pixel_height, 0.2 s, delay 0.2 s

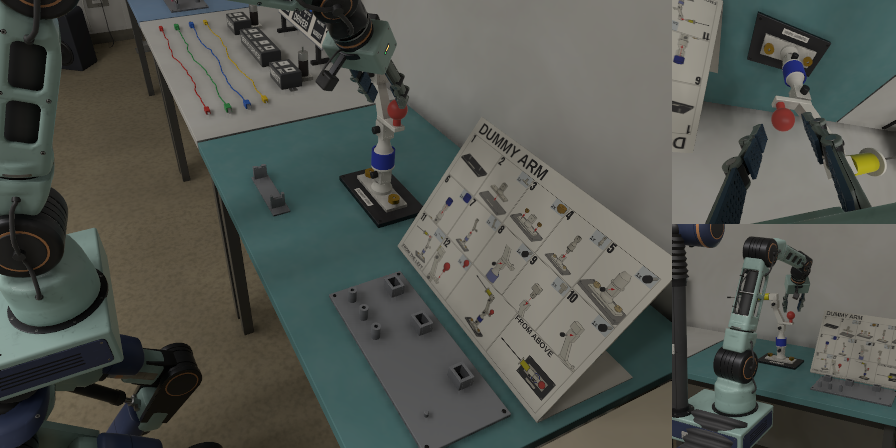R 92 427 891, 35 79 50, -86 6 51, 51. Base. Camera 716, 0 64 77, 100 0 0

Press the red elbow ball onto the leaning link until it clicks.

R363097293500500501500 B500500500
